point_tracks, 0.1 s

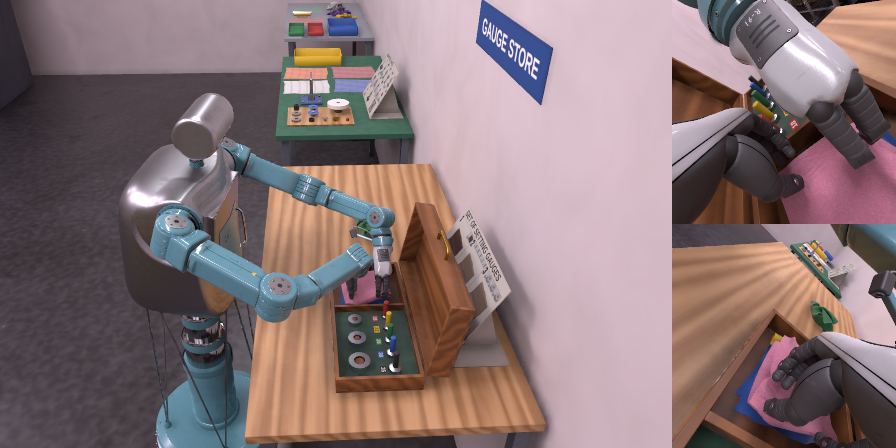R 48 205 1697, 0 85 53, 5 -53 85, 23, tips 15 28 125, 24 65 125, 6 66 126. L 133 202 1699, 0 84 54, -12 -53 84, 23, tips 15 -28 125, 23 -65 125, 6 -66 125. Base. Camera 1143, 0 -84 -53
0: (351.4, 258.1, 1.633)
1: (350.5, 294.4, 1.679)
2: (350.9, 285.5, 1.715)
3: (0.015, 0.028, 0.125)
4: (0.024, 0.065, 0.125)
5: (0.006, 0.066, 0.126)
10: (380.3, 257.2, 1.635)
11: (377.2, 284.6, 1.717)
12: (379.8, 293.3, 1.681)
13: (0.015, -0.028, 0.125)
14: (0.023, -0.065, 0.125)
15: (0.006, -0.066, 0.125)
base: (0.000, 0.000, 0.000)

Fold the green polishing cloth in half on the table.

0: (351.5, 253.8, 1.620)
1: (350.5, 290.4, 1.667)
2: (350.9, 281.4, 1.703)
3: (0.015, 0.027, 0.124)
4: (0.024, 0.066, 0.125)
5: (0.007, 0.066, 0.125)
10: (380.7, 250.5, 1.623)
11: (377.4, 278.4, 1.705)
12: (380.1, 287.2, 1.669)
13: (0.015, -0.027, 0.125)
14: (0.024, -0.066, 0.125)
15: (0.006, -0.067, 0.125)
